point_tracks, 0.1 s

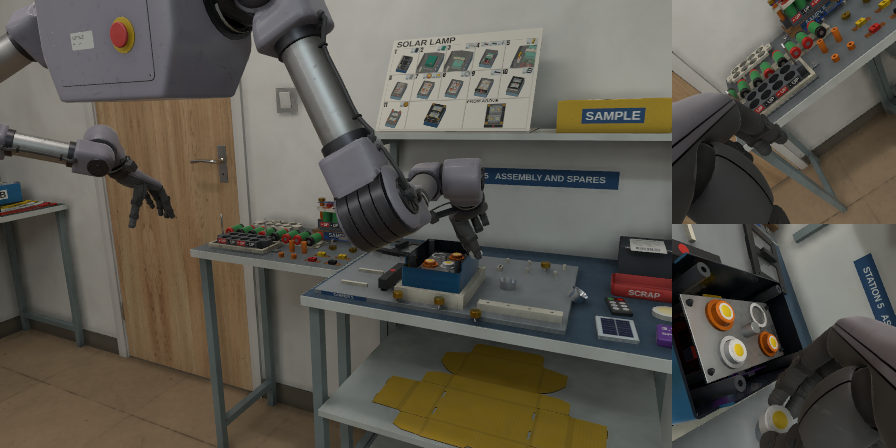R 298 56 1094, 42 85 31, -6 -32 95, 18, tips 14 29 124, 22 61 125, 5 62 125, -12 43 55, -28 40 51. L -469 -14 1288, 3 97 23, -48 22 -85, 96, tips 15 12 123, 26 -105 124, 5 -106 125, -16 -106 122, -40 -102 103. Base. Camera 451, -3 -97 -23
0: (453.7, 201.0, 1.057)
1: (475.7, 252.4, 1.076)
2: (470.2, 246.0, 1.112)
3: (0.014, 0.029, 0.124)
4: (0.022, 0.061, 0.125)
5: (0.005, 0.062, 0.125)
6: (-0.012, 0.043, 0.055)
7: (-0.028, 0.040, 0.051)
10: (144.8, 170.4, 1.259)
11: (131.6, 222.4, 1.238)
12: (167.7, 212.8, 1.337)
13: (0.015, 0.012, 0.123)
14: (0.026, -0.105, 0.124)
15: (0.005, -0.106, 0.125)
16: (-0.016, -0.106, 0.122)
17: (-0.040, -0.102, 0.103)
base: (0.000, 0.000, 0.000)

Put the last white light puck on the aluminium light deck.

0: (450.1, 195.5, 1.086)
1: (467.6, 247.0, 1.105)
2: (466.3, 243.4, 1.126)
3: (0.016, 0.040, 0.121)
4: (0.021, 0.055, 0.123)
5: (0.005, 0.058, 0.123)
6: (-0.012, 0.042, 0.056)
7: (-0.027, 0.040, 0.051)
10: (144.8, 170.4, 1.260)
11: (131.7, 222.4, 1.238)
12: (167.8, 212.8, 1.337)
